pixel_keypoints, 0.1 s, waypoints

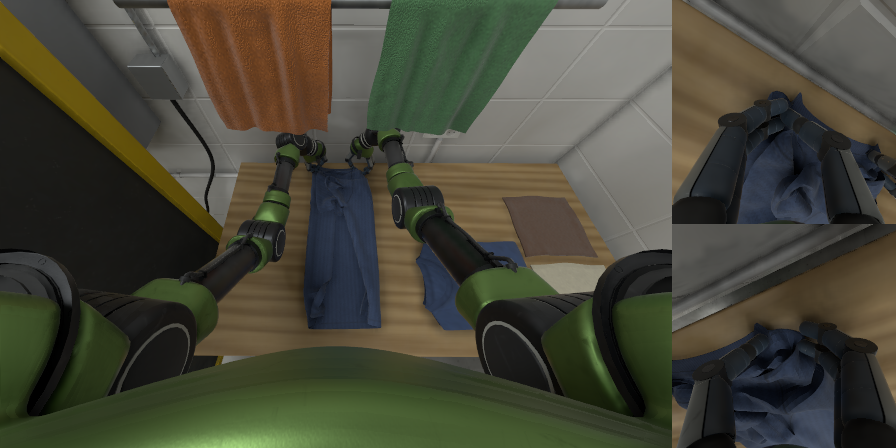R 98 -234 951, 0 47 88, 96 26 -14, 33, tips 0 -26 145, 12 25 146, -12 23 147. L -80 -240 945, 0 24 97, 91 -40 10, 0, tips 0 5 145, 12 -4 146, -12 -6 145. Base. Head 0 62. Camera 1550, 0 -47 -88

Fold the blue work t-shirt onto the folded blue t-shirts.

R525384501517415500526419502t500504500i500496500m500495500 L477390499t500468478i500526485m500522487 B501500501 E502500
